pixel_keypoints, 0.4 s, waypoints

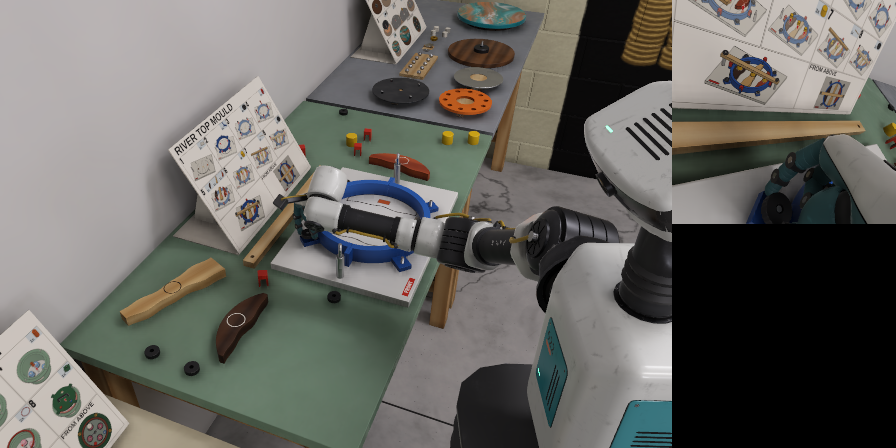R -69 19 1471, 1 79 61, -38 -56 73, 6, tips 3 32 125, 28 61 126, 6 45 69, -10 41 62, -22 40 56. Base. Camera 970, -1 -79 -61

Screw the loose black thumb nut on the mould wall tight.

R469449500473514502470507498t516509496i490491496m500500499r500500499l501500499 B500501500
